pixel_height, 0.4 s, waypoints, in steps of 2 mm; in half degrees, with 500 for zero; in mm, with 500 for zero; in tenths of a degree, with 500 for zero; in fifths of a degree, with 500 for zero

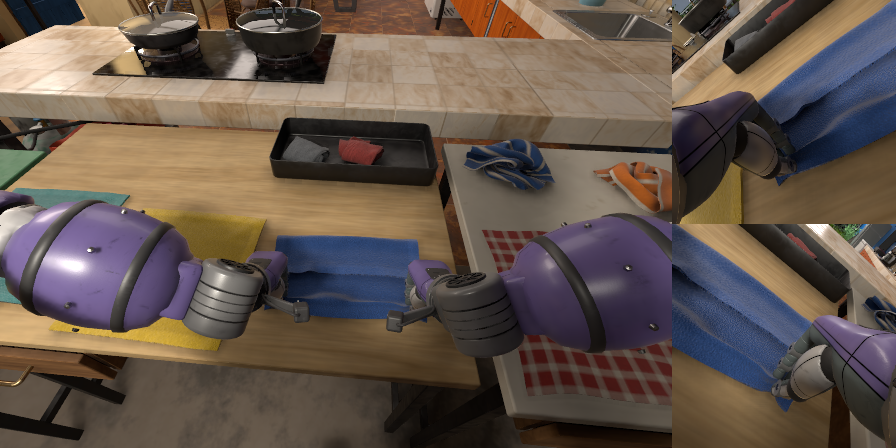R 137 487 239, 0 100 0, 4 0 100, 3, tips 15 36 126, 21 55 126, 4 54 126, -12 53 122. L -103 487 257, 0 100 0, -4 0 -100, 4, tips 15 -36 126, 21 -54 126, 4 -54 125, -12 -53 122. Base. Head 0 49. Camera 1305, 0 75 66, 100 0 0

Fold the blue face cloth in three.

R412303407500500500497t500511497i500492498m500494499r500495500 L278293408500500500496t500492498i500507498m500507500r500506500 B500500500 E500500
